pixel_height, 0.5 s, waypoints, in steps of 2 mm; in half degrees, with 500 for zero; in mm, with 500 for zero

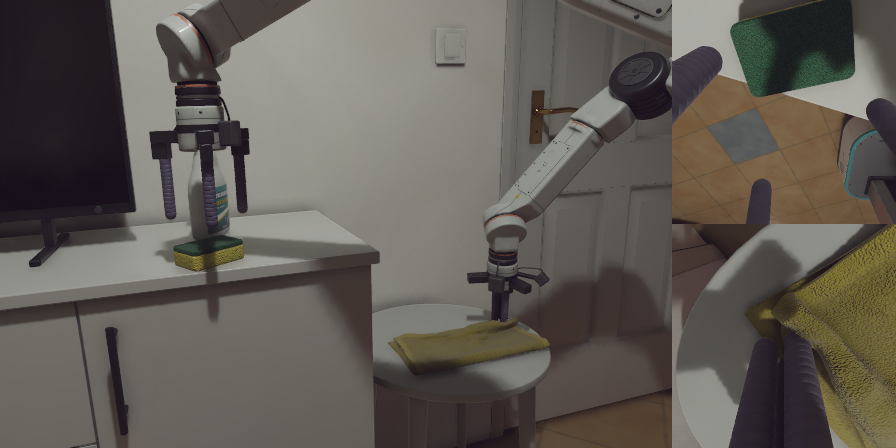R 382 486 1099, 5 99 15, 45 11 -89, 8. L -197 132 720, 0 100 0, 66 0 75, 110. Camera 1020, -1 21 98, 100 3 0

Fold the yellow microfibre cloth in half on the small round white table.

R498314269500500500536
